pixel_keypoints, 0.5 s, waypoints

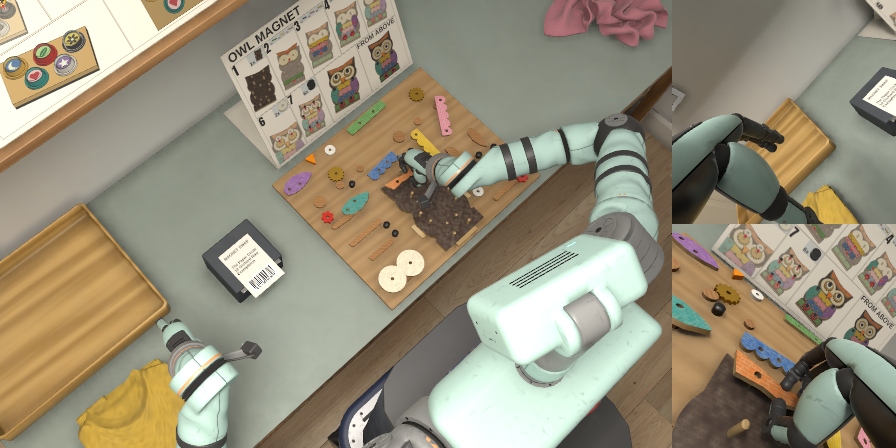R 156 -104 1561, -14 36 92, -53 -81 24, 3, tips 14 28 90, 15 50 91, 5 38 55. L -234 199 1145, -2 38 93, 67 69 -27, 81, tips 13 10 103, 18 -89 104, 3 -90 105. Base. Camera 1431, 2 -38 -93

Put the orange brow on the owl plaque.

R586389503572433502568424501t500502499i500497499m500500500 L340657500 B500500500
